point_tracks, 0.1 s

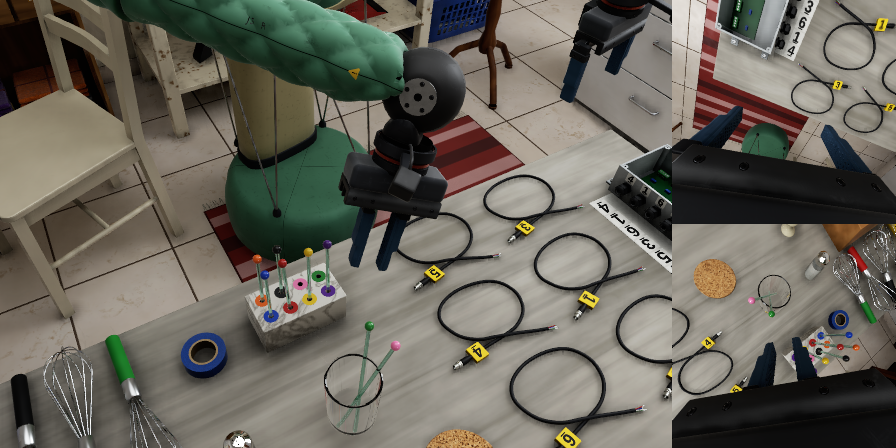R 41 40 704, -25 87 43, -96 -15 -25, 24. L 405 -229 920, 0 67 74, -78 47 -42, 110. Camera 739, 0 -67 -74
0: (397.7, 165.5, 0.652)
1: (385.8, 258.2, 0.710)
2: (351.4, 253.3, 0.699)
10: (618.2, 6.1, 0.831)
11: (565.7, 93.3, 0.893)
12: (614.4, 63.6, 0.948)

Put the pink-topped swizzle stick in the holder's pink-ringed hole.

0: (434.4, 189.4, 0.654)
1: (411.2, 283.7, 0.701)
2: (379.0, 277.4, 0.684)
10: (617.8, 5.7, 0.831)
11: (565.4, 93.0, 0.892)
12: (614.1, 63.3, 0.947)
